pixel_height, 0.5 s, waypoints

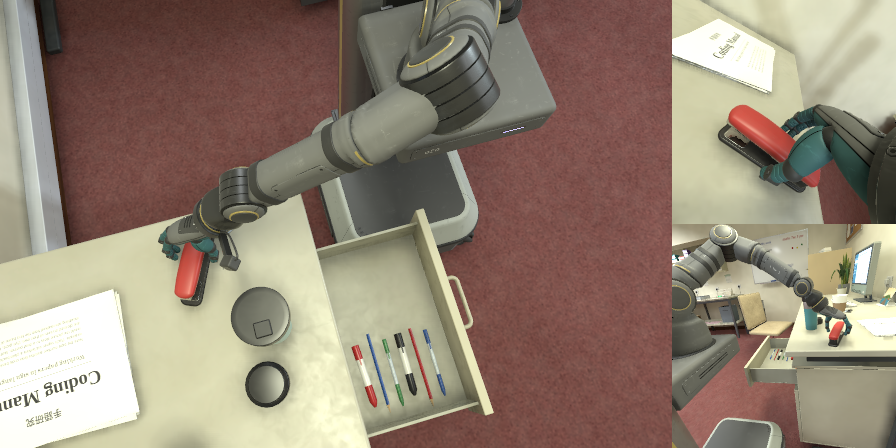R -242 847 189, -3 97 -25, -99 0 13, 54, tips 12 7 104, 18 73 106, 3 73 105. Camera 1125, 0 96 28, 100 0 0

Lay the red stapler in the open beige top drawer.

R193254276500500500489t501506500i500496500m500494500
